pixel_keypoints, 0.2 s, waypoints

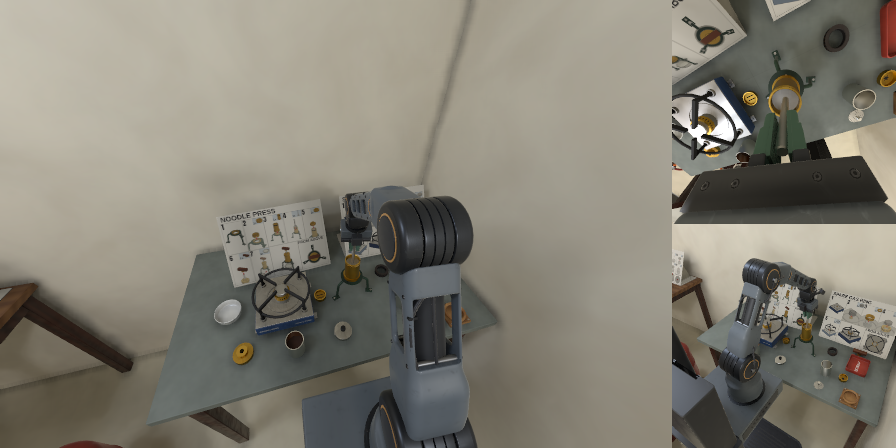R 62 71 770, -1 67 74, 100 -2 3, 12. Base. Camera 802, 0 -77 -64

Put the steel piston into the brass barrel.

R520504525513538523519537522 B500500500
